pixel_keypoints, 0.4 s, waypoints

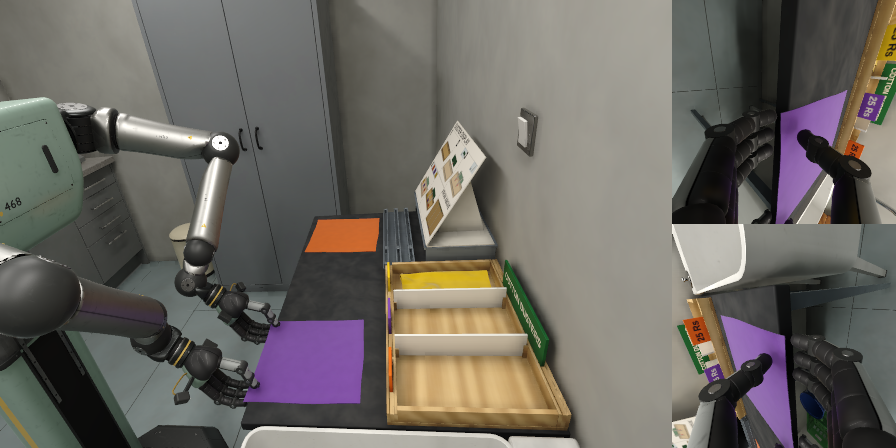R -196 362 835, 81 55 20, -58 69 44, 24, tips 0 -23 145, 23 17 147, 0 19 147, -23 17 147. L -177 274 1000, 81 55 19, 58 -69 -44, 26, tips 0 25 145, 23 -17 147, 0 -19 147, -23 -20 146. Base. Camera 682, -11 -88 -45

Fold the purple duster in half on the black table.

R363704499414738504407748496t500507500i500491500m500492500r500491500 L394618499435649503429658497t500494500i500509499m500508500r500508500 B500500500
